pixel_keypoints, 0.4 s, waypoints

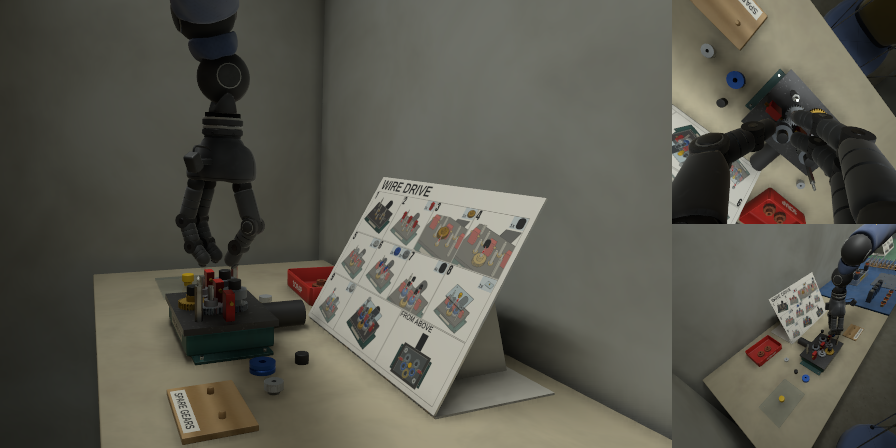R -178 44 860, -5 99 15, -91 -11 40, 19, tips 0 -22 176, 15 20 178, -15 19 178. Camera 323, 3 -99 -14

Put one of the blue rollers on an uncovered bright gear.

R416462433428588431402583435t500498500i500502500m500503500
